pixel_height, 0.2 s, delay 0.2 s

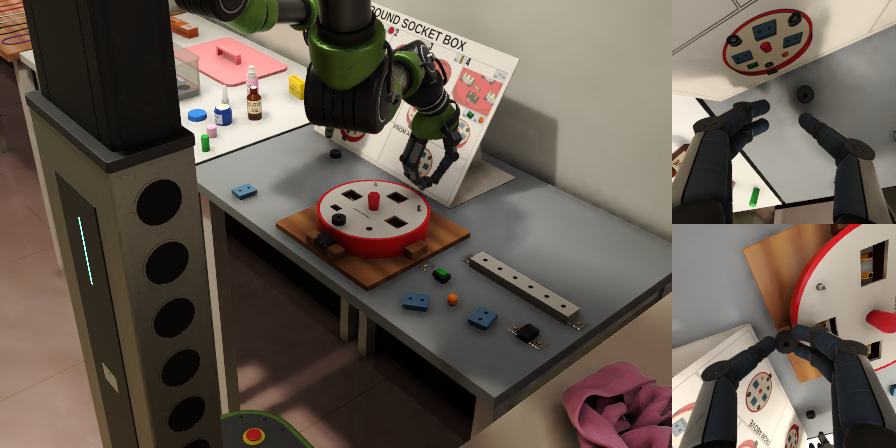R 176 752 1308, -6 100 -3, -90 -6 -43, 17, tips 0 -17 145, 12 17 146, -12 17 146. L -14 769 1562, -1 100 7, 18 7 -98, 32, tips 0 25 145, 12 -24 147, -12 -24 146. Base. Camera 836, 0 55 84, 100 -1 0

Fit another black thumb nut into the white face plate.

R383158112499476501485t500507497i500494498m500494498 L326124067500500500501t500500500i500501500m500500500 B500500500
